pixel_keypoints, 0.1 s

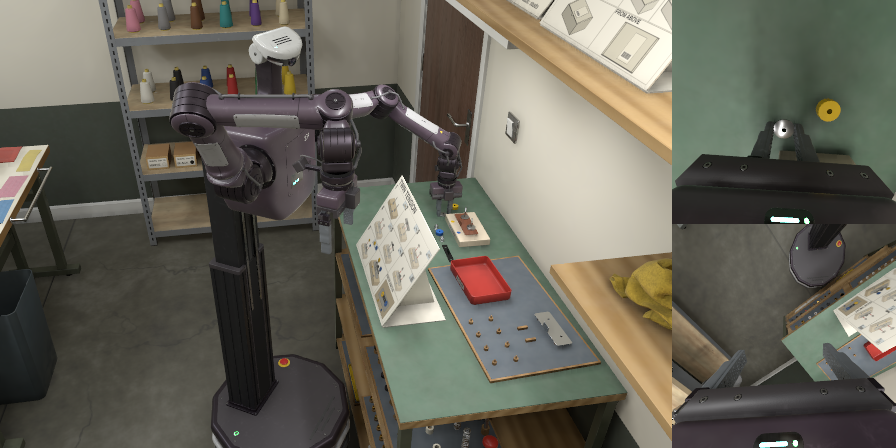R 4 19 1324, 1 84 55, 39 -51 77, 110. L 402 -43 2298, 1 84 54, 99 -8 10, 28. Base. Camera 1238, -1 -84 -55

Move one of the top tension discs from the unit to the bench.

R501439500 L609440500614481500599482500 B500500500
